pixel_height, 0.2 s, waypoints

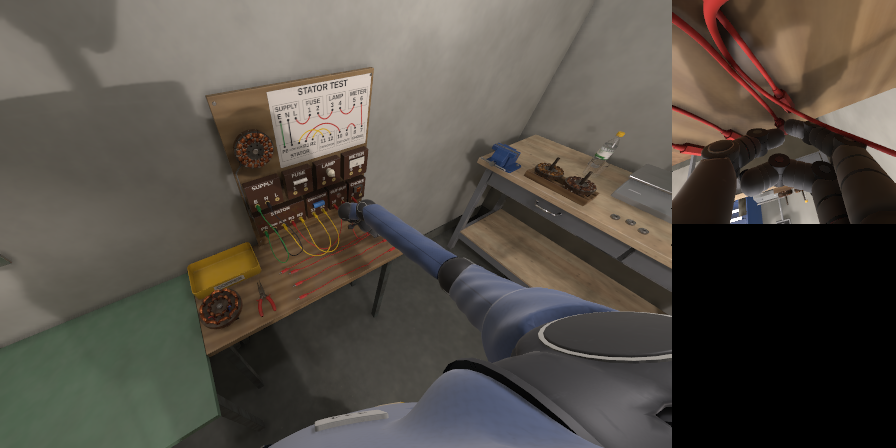R 212 898 850, 64 70 31, -15 -29 95, 0, tips 0 -10 173, 15 9 173, -15 -25 120. Base. Head -20 45. Camera 930, 0 72 70, 100 0 0

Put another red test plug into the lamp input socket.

R378226037500500500500t500518489i500480489m500500500 B500500500
